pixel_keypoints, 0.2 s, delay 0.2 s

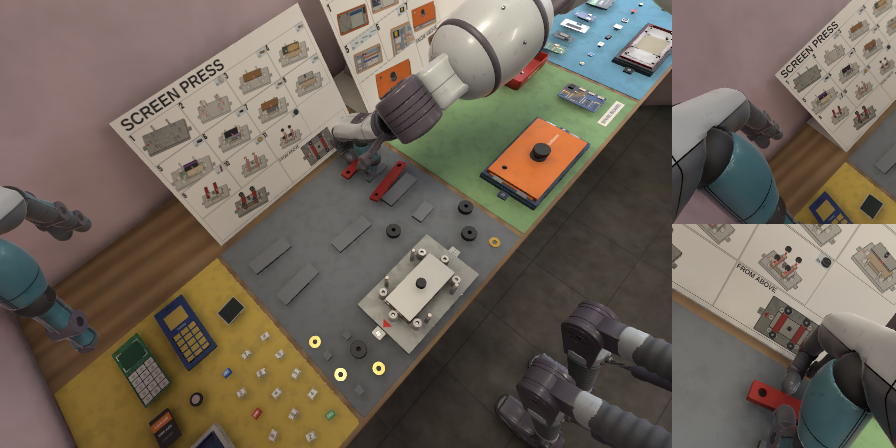R 46 -138 797, 10 47 88, -68 -62 41, 6, tips 24 38 134, 28 74 136, 9 54 85. L -280 55 371, 10 47 88, 43 77 -47, 119, tips 21 14 152, 30 -130 154, 6 -130 154. Camera 648, -10 -47 -88

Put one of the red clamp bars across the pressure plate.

R516346476522407481516401477t501509497i501492496m500500495 L131496501t500500500i500500500m500500500
